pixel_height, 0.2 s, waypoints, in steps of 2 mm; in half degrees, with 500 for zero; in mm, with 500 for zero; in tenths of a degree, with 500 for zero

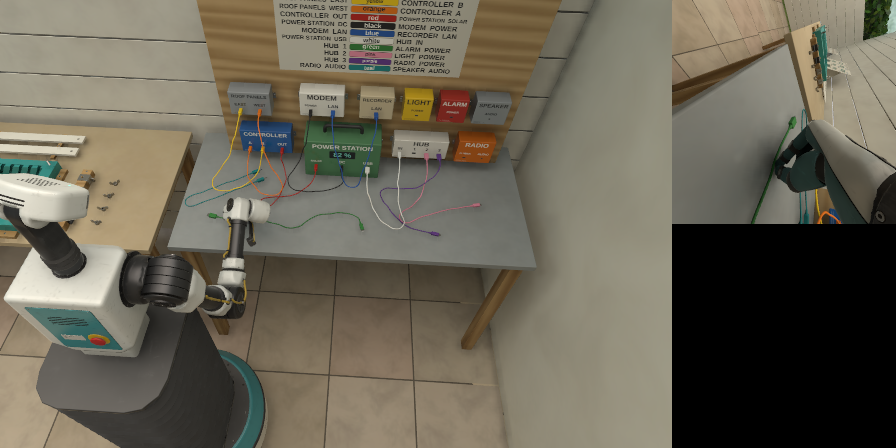R -338 1333 1034, 4 82 57, -100 0 6, 0, tips 13 39 124, 17 48 125, 6 43 65, -10 42 58, -21 41 53. Base. Camera 2168, 1 80 60, 100 -1 0

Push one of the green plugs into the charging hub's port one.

R237229417500500500501t504518494i504483492m501501498r500501498l500501498 B500500500
